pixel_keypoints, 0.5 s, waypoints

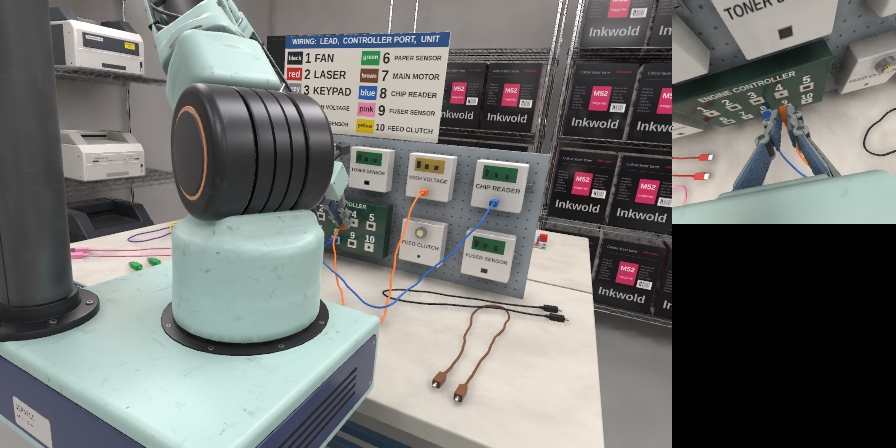R 16 -11 1032, 30 56 78, 87 18 -47, 11. Base. Camera 369, 7 -97 -24

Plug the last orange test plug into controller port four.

R495444512506488509513490514 B500500500
